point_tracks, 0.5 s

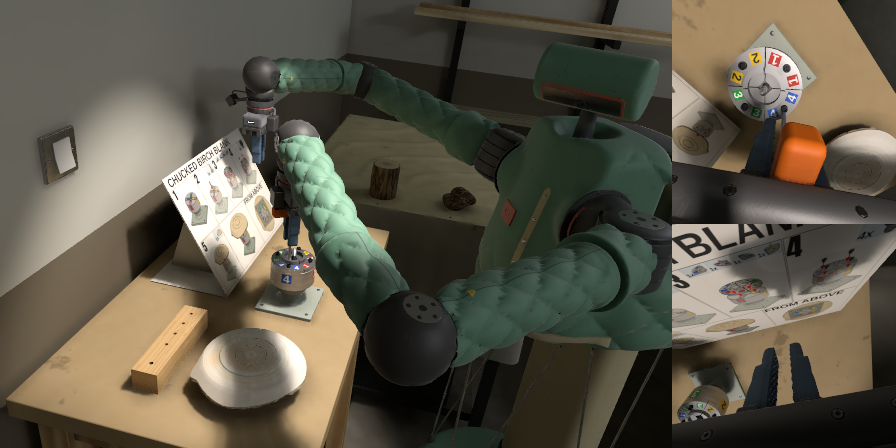R -199 -171 1406, -9 89 45, 24 -42 87, 14. L -95 27 1153, -10 89 45, 38 45 -81, 19. Camera 739, 10 -89 -45
0: (258.9, 110.3, 1.352)
1: (255.0, 158.2, 1.391)
2: (259.8, 154.1, 1.421)
10: (293.3, 183.5, 1.099)
11: (292.5, 240.4, 1.137)
12: (286.8, 231.8, 1.169)

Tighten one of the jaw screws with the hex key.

0: (259.0, 110.1, 1.352)
1: (255.1, 158.1, 1.391)
2: (259.9, 153.9, 1.421)
10: (293.5, 183.4, 1.099)
11: (294.5, 236.7, 1.152)
12: (285.2, 235.3, 1.154)
